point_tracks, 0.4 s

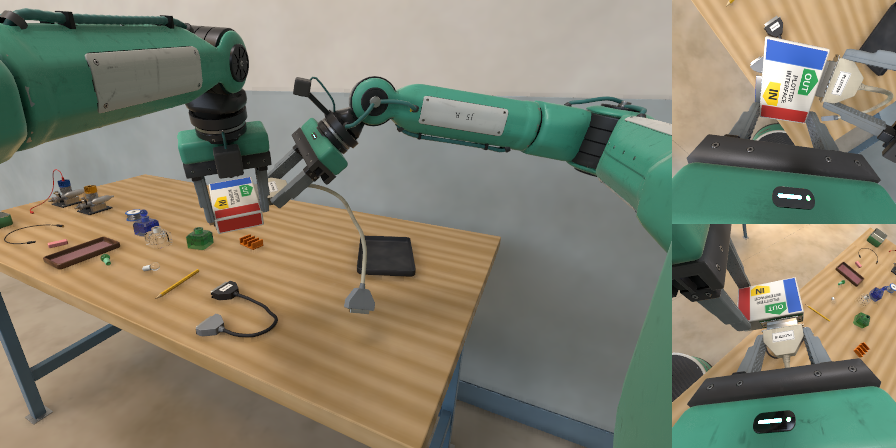R -100 -59 639, -75 63 21, -32 -62 72, 55. L -147 -25 572, 0 79 62, 95 -20 25, 69. Camera 457, -1 -93 -37
0: (328.9, 138.7, 0.614)
1: (279.8, 200.4, 0.612)
2: (270.6, 175.6, 0.666)
10: (221.2, 131.1, 0.497)
11: (265.9, 200.8, 0.583)
12: (205.0, 212.3, 0.560)

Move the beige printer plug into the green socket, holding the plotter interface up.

0: (324.0, 141.3, 0.610)
1: (273.8, 201.6, 0.609)
2: (265.3, 179.8, 0.656)
10: (224.7, 130.2, 0.498)
11: (268.2, 199.2, 0.583)
12: (214.7, 209.9, 0.566)
